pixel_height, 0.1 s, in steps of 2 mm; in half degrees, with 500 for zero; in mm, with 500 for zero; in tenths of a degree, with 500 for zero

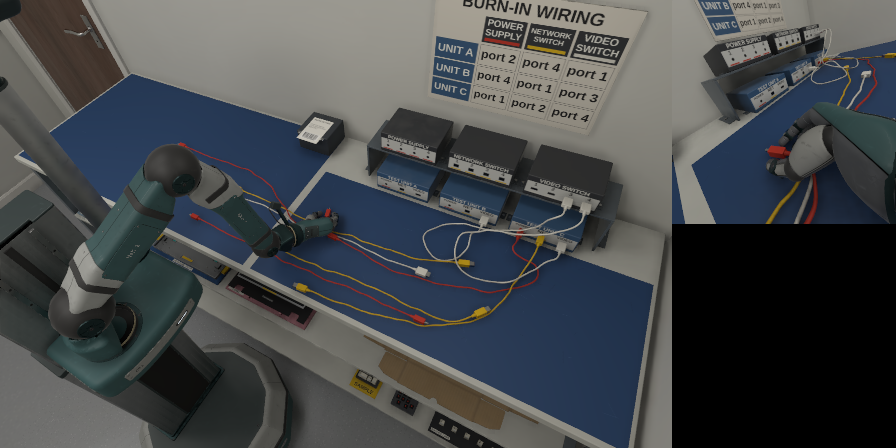R -122 948 783, 15 52 84, 98 0 -18, 15, tips 16 26 124, 15 69 125, 6 44 74. Base. Camera 1819, -8 78 62, 100 10 0

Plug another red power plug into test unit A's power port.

R326214435500500500493t499505500i500495500m500500499 B500500500
